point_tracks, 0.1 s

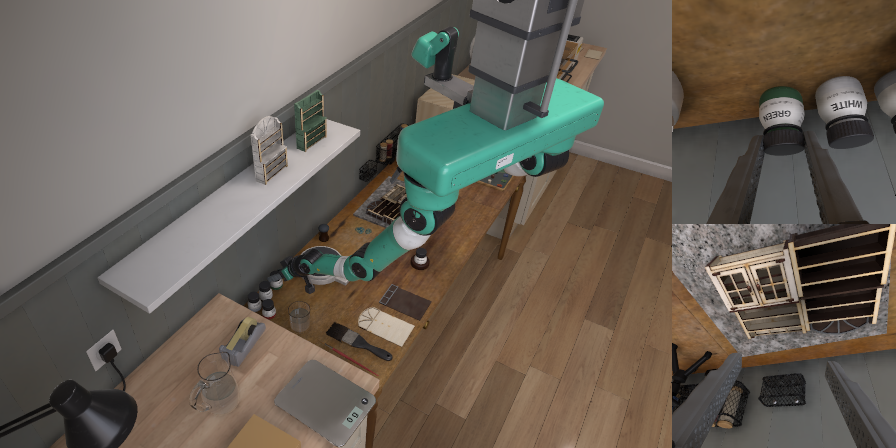R 255 -184 2126, -23 39 89, -83 40 -39, 80. L -205 174 1872, -55 24 80, -63 50 -59, 36. Base. Camera 1395, 0 -76 -65
0: (411.9, 160.0, 2.019)
1: (411.0, 170.6, 2.145)
2: (390.7, 180.1, 2.106)
10: (292.1, 267.9, 1.776)
11: (268.9, 278.7, 1.855)
12: (280.4, 269.5, 1.889)
base: (0.000, 0.000, 0.000)

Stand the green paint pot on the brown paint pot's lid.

0: (411.9, 160.0, 2.018)
1: (411.1, 170.6, 2.145)
2: (390.7, 180.1, 2.106)
10: (292.1, 268.1, 1.777)
11: (269.6, 278.3, 1.858)
12: (279.7, 270.2, 1.887)
